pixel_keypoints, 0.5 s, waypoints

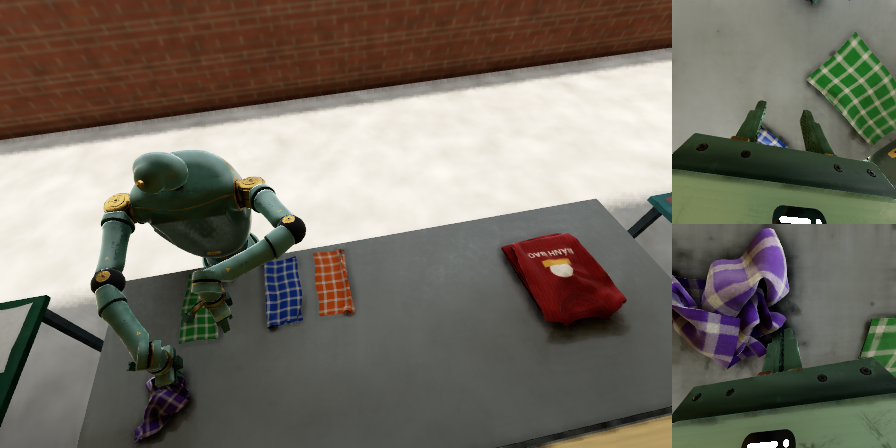R -522 501 1086, 3 63 78, -33 -73 60, 2. L -363 312 1044, -5 73 68, -63 -55 55, 49. Base. Camera 1955, -4 -62 -78

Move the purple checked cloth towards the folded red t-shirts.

R328707504344730501343715507 B500500500
